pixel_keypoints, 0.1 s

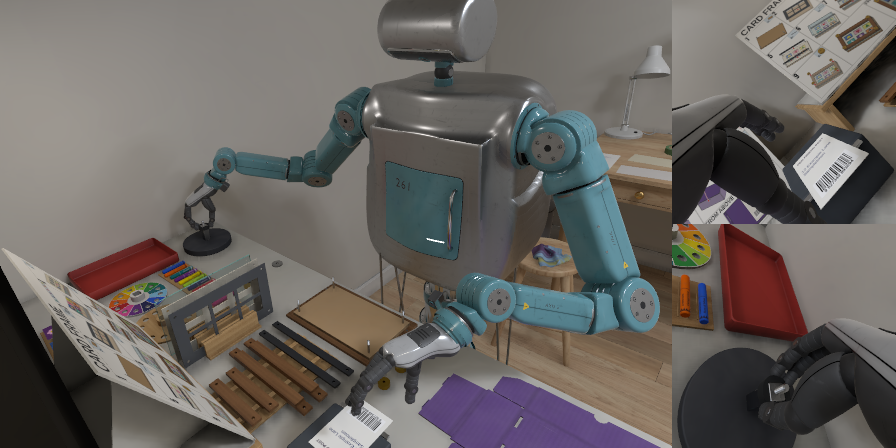R -420 1 1383, 8 89 46, -99 11 -5, 27, tips 15 25 124, 24 67 125, 6 68 125. L 73 268 668, -35 92 20, 80 17 58, 96, tips 15 12 123, 21 -106 124, 4 -106 125. Base. Camera 1496, -8 -89 -46

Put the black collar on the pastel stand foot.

R360455506374506506364507506t501516496i498491498m500493498 L576658500 B500500500
